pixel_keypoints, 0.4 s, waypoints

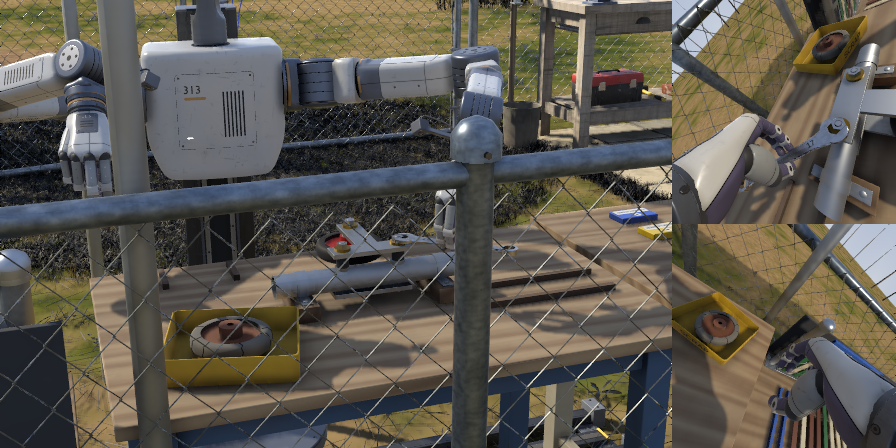R -365 -37 1503, 2 95 31, 17 30 -94, 45, tips 15 17 124, 24 76 126, 6 77 125, -10 40 66, -21 39 59. L 193 27 1607, 2 95 31, 39 -29 87, 13, tips 15 -32 125, 24 -60 126, 6 -61 125, -11 -43 56, -22 -42 51. Base. Camera 651, -2 -95 -31

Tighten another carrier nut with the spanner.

R260350500269455498267471501t500500500i500500500m500500500r500500499l500500499 L613396486614499483610504490t501485496i499507498m500506498r500500500l501501501 B500500500
